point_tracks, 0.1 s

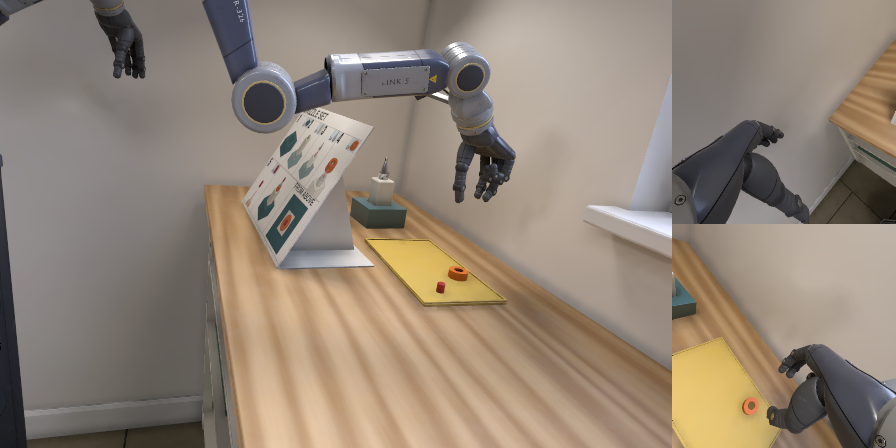R 247 -54 857, -12 95 31, 78 -10 61, 51, tips 15 14 124, 24 80 125, 6 81 125, -10 40 66, -22 39 60. L -466 -340 1061, -11 95 30, -1 30 -95, 96, tips 15 12 123, 21 -106 124, 4 -106 125, -13 -107 122, -28 -104 102. Base. Camera 1184, 12 -95 -30
0: (485.0, 126.6, 0.820)
1: (458.6, 194.4, 0.835)
2: (482.5, 192.0, 0.878)
3: (0.015, 0.014, 0.124)
4: (0.024, 0.080, 0.125)
5: (0.006, 0.081, 0.125)
6: (-0.010, 0.040, 0.066)
7: (-0.022, 0.039, 0.060)
10: (127.1, 14.3, 1.026)
11: (116.4, 71.7, 1.006)
12: (138.6, 72.0, 1.117)
13: (0.015, 0.012, 0.123)
14: (0.021, -0.106, 0.124)
15: (0.004, -0.106, 0.125)
16: (-0.013, -0.107, 0.122)
17: (-0.028, -0.104, 0.102)
base: (0.000, 0.000, 0.000)

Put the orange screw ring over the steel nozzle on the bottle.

0: (484.1, 154.3, 0.822)
1: (457.9, 221.5, 0.836)
2: (481.8, 217.7, 0.880)
7: (-0.021, 0.039, 0.059)
10: (127.1, 14.4, 1.026)
11: (116.4, 71.7, 1.006)
12: (138.6, 72.0, 1.117)
